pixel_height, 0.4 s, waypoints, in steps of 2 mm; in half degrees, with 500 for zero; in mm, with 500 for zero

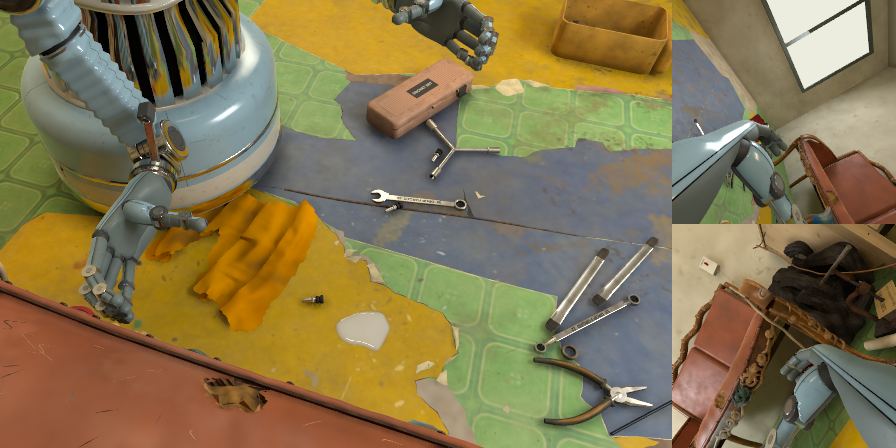R -205 537 368, 81 -17 -56, -56 5 -83, 108, tips 16 23 126, 25 155 127, 7 155 127, -11 156 122, -28 156 103. L 164 458 738, -43 -17 -89, -90 -4 44, 108, tips 16 -23 126, 25 -155 127, 7 -155 127, -11 -156 122, -28 -156 103. Camera 836, 1 78 62, 100 -1 0

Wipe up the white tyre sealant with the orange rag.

R172255142501474515479t500514501i500482500m500482500r500482500l500485503 L440029189
